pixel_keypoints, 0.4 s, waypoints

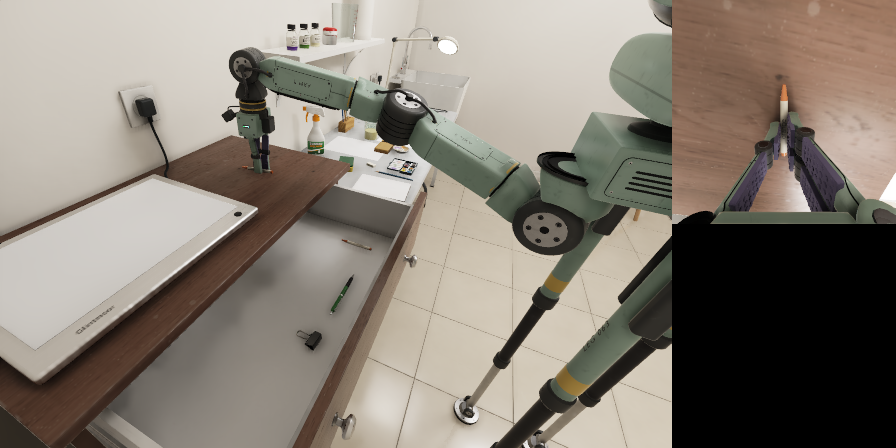R -208 -159 830, -5 81 59, 26 -56 79, 7. Camera 566, 4 -81 -59

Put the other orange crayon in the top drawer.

R427327436429401445433397438
